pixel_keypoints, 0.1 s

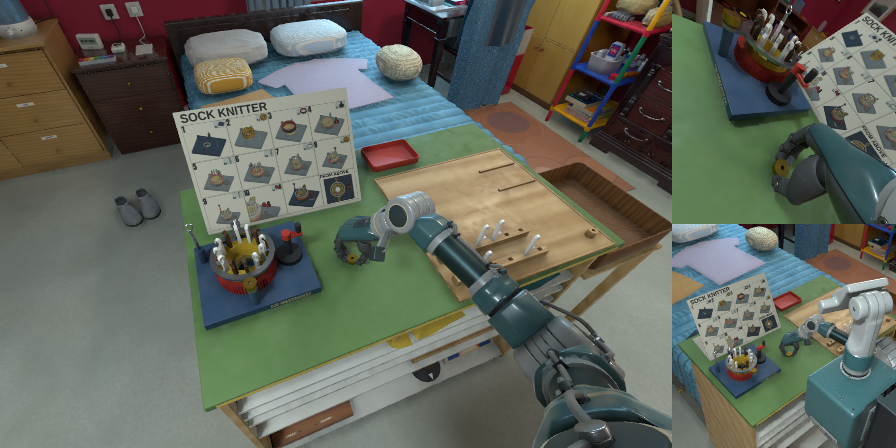R 39 81 788, 0 68 74, -87 -36 33, 19, tips 14 30 124, 23 64 125, 5 64 125, -10 43 56, -22 42 51. Base. Head -20 47. Camera 649, 0 -68 -73

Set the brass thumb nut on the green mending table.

R518500503521554504509547501t500499500i500501500m500501500r500499500l500500500 B500500500
